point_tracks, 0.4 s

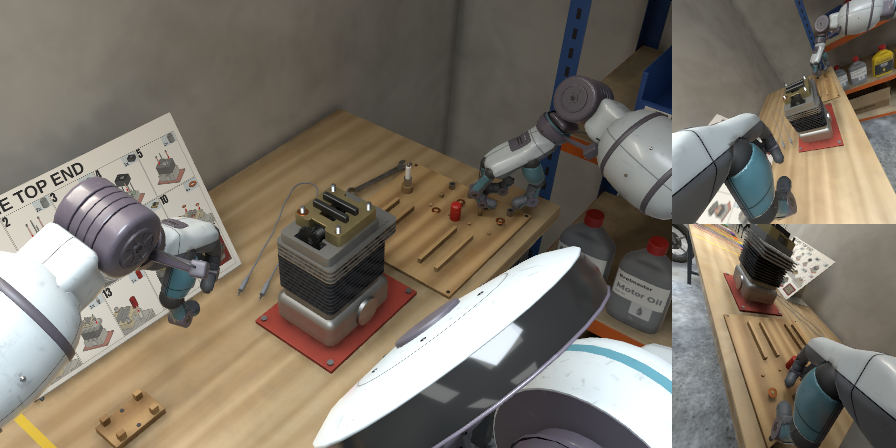R 320 -32 1472, 2 76 65, -100 0 2, 13, tips 24 34 133, 26 82 135, 9 54 92. L -184 103 1026, 1 76 65, -27 62 -73, 12, tips 24 -35 134, 26 -81 136, 9 -54 93. Base. Camera 1786, -1 -76 -65
0: (510.5, 154.9, 1.394)
1: (511.0, 206.1, 1.472)
2: (493.4, 206.1, 1.473)
3: (0.024, 0.034, 0.133)
4: (0.026, 0.082, 0.135)
5: (0.009, 0.054, 0.092)
10: (185.0, 232.7, 0.949)
11: (192.1, 308.9, 1.015)
12: (201.8, 292.2, 1.038)
13: (0.024, -0.035, 0.134)
14: (0.026, -0.081, 0.136)
15: (0.009, -0.054, 0.093)
base: (0.000, 0.000, 0.000)

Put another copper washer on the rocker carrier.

0: (507.2, 165.3, 1.396)
1: (507.9, 215.9, 1.473)
2: (490.3, 215.9, 1.474)
3: (0.024, 0.034, 0.134)
4: (0.025, 0.082, 0.135)
10: (185.3, 232.7, 0.949)
11: (192.4, 308.9, 1.015)
12: (202.1, 292.2, 1.038)
13: (0.024, -0.034, 0.134)
